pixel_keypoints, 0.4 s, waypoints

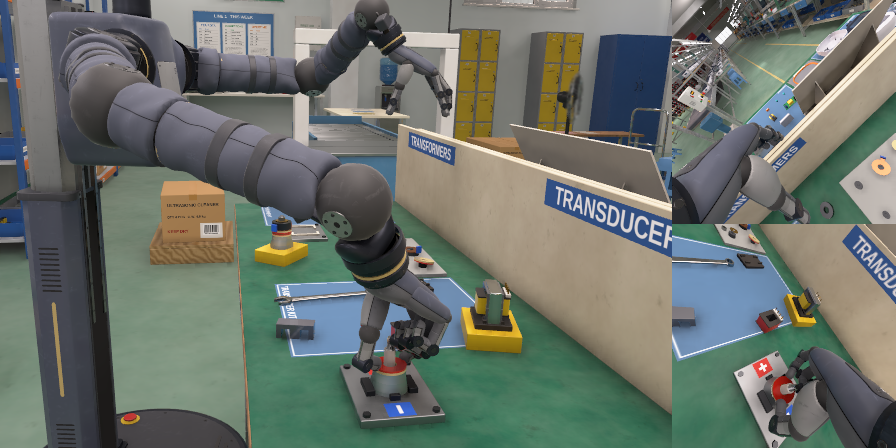R 60 165 685, -14 98 17, 76 0 64, 19, tips 17 24 107, 17 71 108, 7 45 63, -10 42 56, -22 42 51. L 174 -241 1284, -2 97 24, -100 -3 1, 96, tips 15 12 123, 21 -106 124, 4 -106 125, -13 -107 122, -28 -104 102. Base. Camera 358, 2 -97 -24

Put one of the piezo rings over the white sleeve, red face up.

R569566501540722503562715498t500499500i500500500r500499500l500500500 L584242500 B500500500
